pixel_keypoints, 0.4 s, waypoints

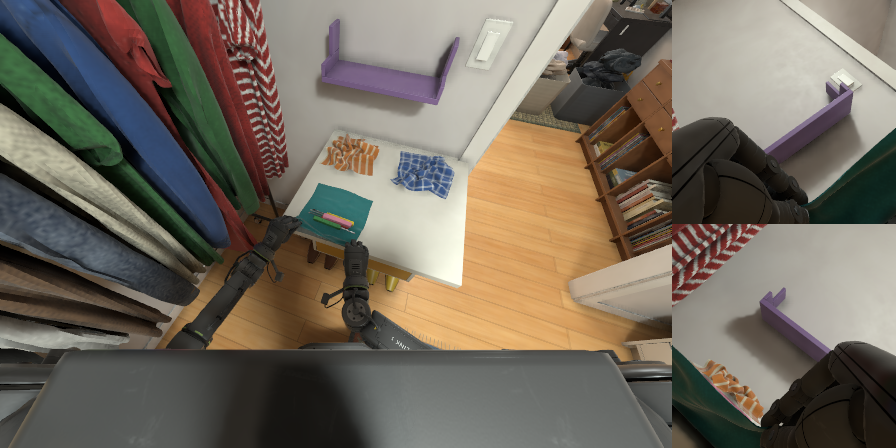R 40 65 660, 1 -33 95, 2 -94 -33, 0, tips 13 33 105, 18 43 106, 4 39 106, -10 39 102, -24 40 92. L -120 -2 703, 53 -40 75, -25 77 59, 0, tips 13 -32 106, 19 -41 105, 4 -39 106, -11 -39 103, -23 -40 92. Base. Head 0 57. Camera 1457, 2 -54 -84

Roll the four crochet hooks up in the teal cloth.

R518544496514527500514517503t502514495i499491497m500497498r500500500l500501500 L435506471461494491462486495t501482494i498510496m500504498r500500500l500500500 B500500500
